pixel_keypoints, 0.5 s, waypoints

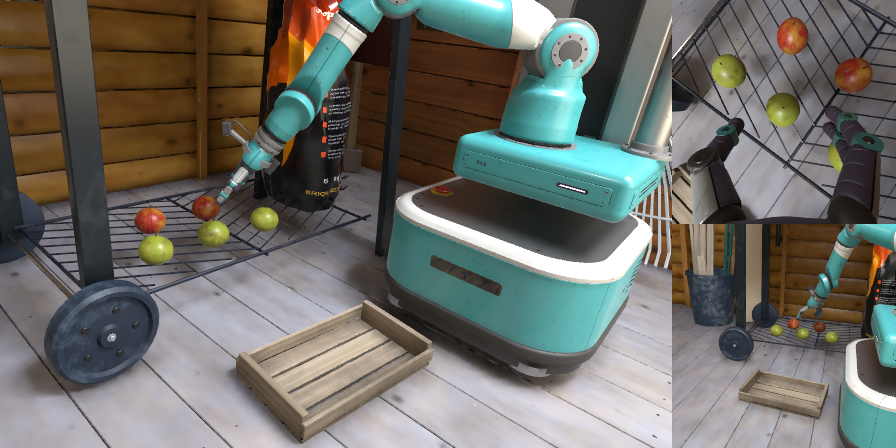R -220 -68 972, -66 68 33, 7 -38 92, 82, tips 0 -49 122, 10 48 123, -10 48 123. Camera 557, 11 -92 -39

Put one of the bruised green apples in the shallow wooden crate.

R426402510384479507398453512t500500500i500500500m500500500
